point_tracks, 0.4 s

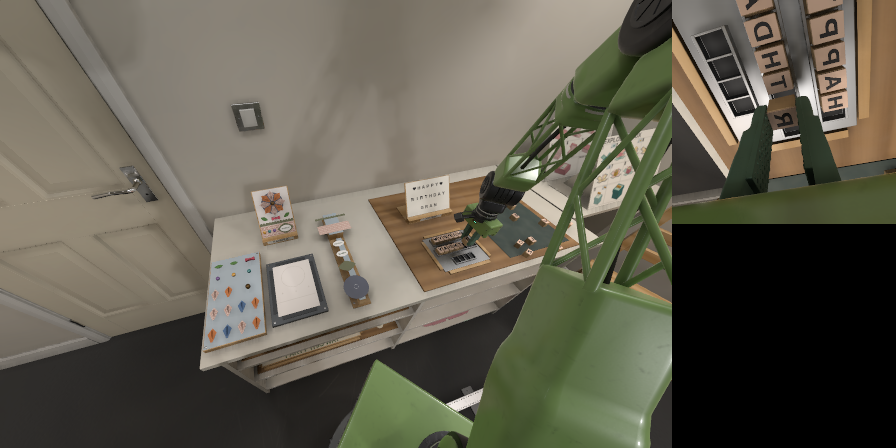R 477 64 820, 0 69 73, -29 -70 66, 23. Base. Camera 687, 0 -69 -73
0: (480.8, 217.4, 0.733)
1: (469.2, 245.0, 0.806)
2: (461.4, 236.2, 0.834)
base: (0.000, 0.000, 0.000)

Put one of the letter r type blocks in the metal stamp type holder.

0: (478.1, 220.6, 0.746)
1: (464.8, 245.2, 0.826)
2: (461.2, 241.1, 0.839)
